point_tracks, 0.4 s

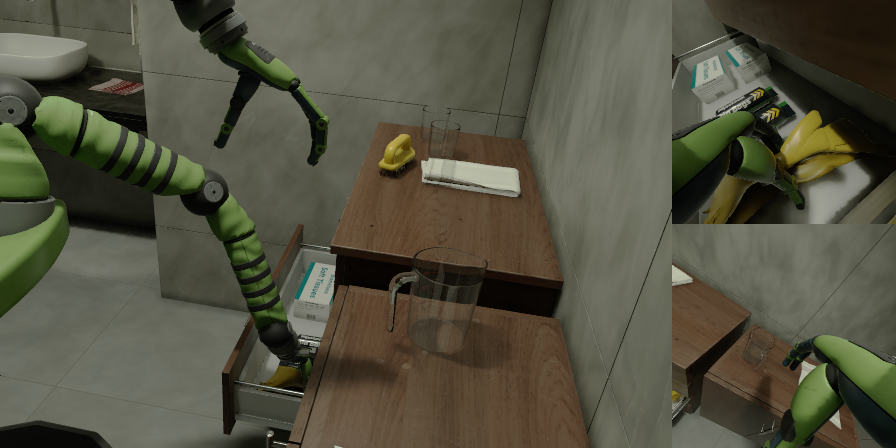R -99 -110 853, -7 88 47, 98 15 -13, 118, tips 15 -28 141, 23 110 144, 6 110 144. L -72 446 1556, 7 97 25, -38 26 -89, 45, tips 18 -10 147, 22 -71 144, 6 -71 143. Camera 1169, 7 -88 -47
0: (267.0, 61.8, 0.797)
1: (219.3, 140.0, 0.862)
2: (312.7, 152.8, 0.845)
3: (0.015, -0.028, 0.141)
4: (0.023, 0.110, 0.144)
5: (0.006, 0.110, 0.144)
10: (303.5, 352.0, 1.527)
11: (302.2, 400.6, 1.527)
12: (312.6, 387.7, 1.585)
13: (0.018, -0.010, 0.147)
14: (0.022, -0.071, 0.144)
15: (0.006, -0.071, 0.143)

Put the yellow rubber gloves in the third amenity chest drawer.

0: (267.1, 61.9, 0.797)
1: (219.3, 140.1, 0.862)
2: (312.7, 152.9, 0.844)
10: (303.6, 351.9, 1.527)
11: (302.0, 400.7, 1.526)
12: (312.9, 387.4, 1.587)
13: (0.019, -0.009, 0.147)
14: (0.022, -0.072, 0.144)
15: (0.006, -0.072, 0.143)
